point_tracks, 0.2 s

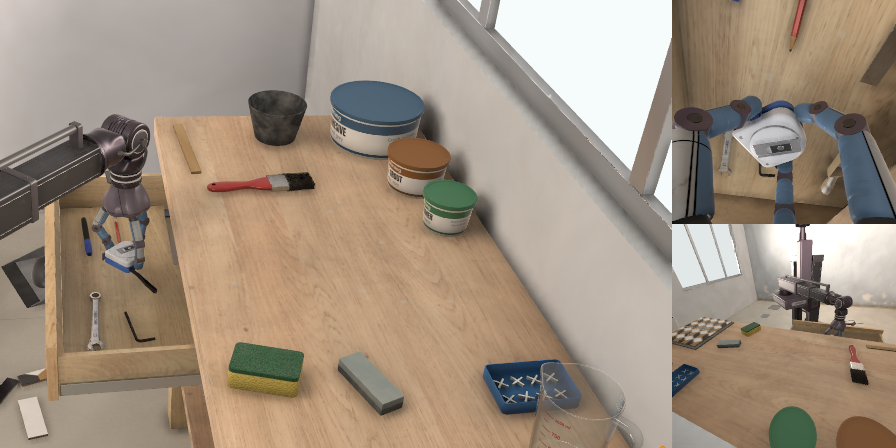R -413 47 2000, -9 85 52, 100 8 4, 56, tips 0 -32 146, 15 11 147, -48 29 147. Camera 1935, 11 -84 -53
0: (125.4, 194.0, 1.938)
1: (107.6, 245.1, 1.999)
2: (145.9, 248.0, 2.002)
3: (0.000, -0.032, 0.146)
4: (0.015, 0.011, 0.147)
5: (-0.048, 0.029, 0.147)

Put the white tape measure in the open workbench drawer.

0: (125.5, 206.4, 1.953)
1: (111.5, 257.0, 2.014)
2: (142.1, 259.4, 2.016)
3: (0.000, -0.018, 0.141)
4: (0.005, 0.003, 0.142)
5: (-0.032, 0.018, 0.146)
